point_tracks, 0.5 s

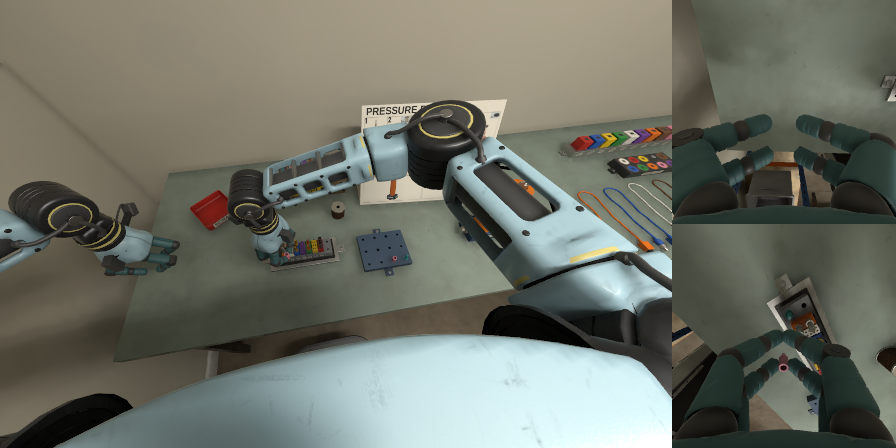R -141 70 564, 1 53 85, 34 -80 50, 0, tips 19 -7 130, 19 6 130, -19 11 131, -19 -12 131. L -405 94 512, -1 53 85, 98 -16 11, 20, tips 19 18 109, 19 -18 109, -19 -18 109, -19 18 109. Base. Head -11 58. Camera 623, 0 -52 -85
0: (265.7, 226.0, 0.462)
1: (277.0, 254.3, 0.559)
2: (280.7, 247.4, 0.569)
3: (0.019, -0.007, 0.130)
4: (0.019, 0.006, 0.130)
5: (-0.019, 0.011, 0.131)
6: (-0.019, -0.012, 0.131)
10: (114.0, 240.1, 0.410)
11: (167.0, 262.7, 0.514)
12: (148.5, 265.9, 0.510)
13: (0.019, 0.018, 0.109)
14: (0.019, -0.018, 0.109)
15: (-0.019, -0.018, 0.109)
16: (-0.019, 0.018, 0.109)
base: (0.000, 0.000, 0.000)
head: (-0.190, 1.016)

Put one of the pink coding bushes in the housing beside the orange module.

0: (252.6, 232.7, 0.480)
1: (265.2, 258.8, 0.577)
2: (269.0, 251.9, 0.587)
3: (0.019, -0.006, 0.129)
4: (0.019, 0.003, 0.129)
5: (-0.019, 0.006, 0.129)
6: (-0.019, -0.007, 0.129)
10: (114.2, 240.1, 0.410)
11: (167.2, 262.7, 0.514)
12: (148.8, 265.8, 0.510)
16: (-0.019, 0.018, 0.108)
